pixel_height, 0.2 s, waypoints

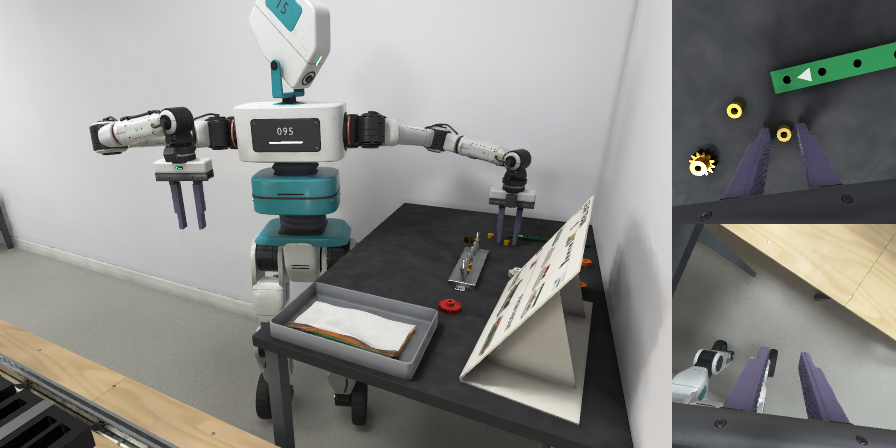R -381 356 983, -1 100 0, -100 -1 8, 40. L 536 521 1208, 0 100 0, 89 0 -46, 34. Base. Camera 538, -1 35 94, 100 3 0

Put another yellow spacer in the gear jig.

R192223183500500500500 L506239016499500500466 B500500500
